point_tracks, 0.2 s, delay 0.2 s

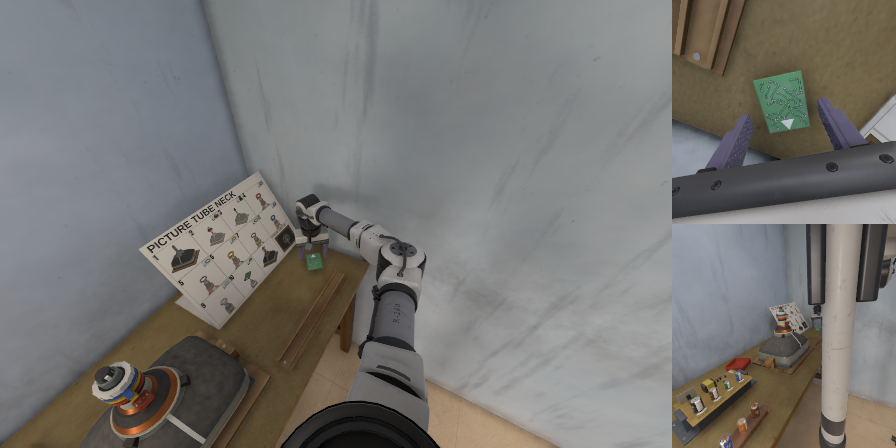R -83 115 901, 0 75 66, -97 15 -17, 73. Base. Head 13 41. Camera 728, 0 -75 -66
0: (310.3, 230.3, 0.823)
1: (324.9, 252.2, 0.909)
2: (299.9, 256.5, 0.894)
base: (0.000, 0.000, 0.000)
head: (0.227, 0.717)

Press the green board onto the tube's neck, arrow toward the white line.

0: (310.7, 234.0, 0.835)
1: (325.1, 255.3, 0.921)
2: (300.4, 259.4, 0.907)
head: (0.229, 0.717)
